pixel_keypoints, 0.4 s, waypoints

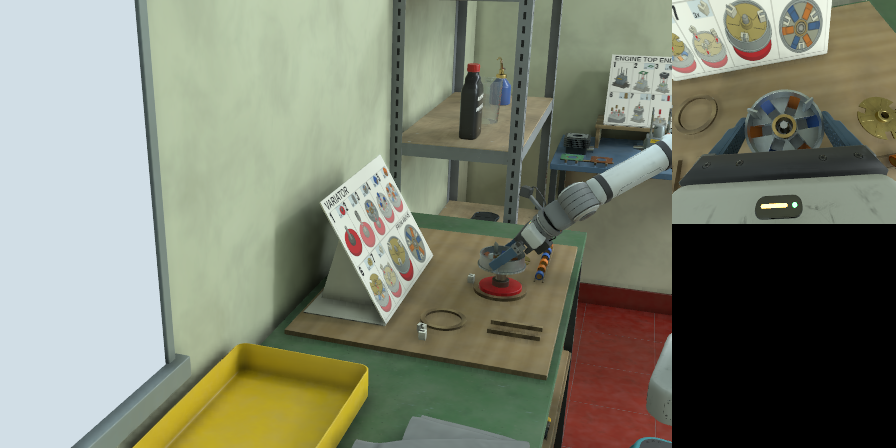R 389 75 1851, -63 55 54, 45 -30 84, 102. Base. Camera 799, 0 -94 -34

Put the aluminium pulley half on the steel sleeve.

R703510502657564504670540500
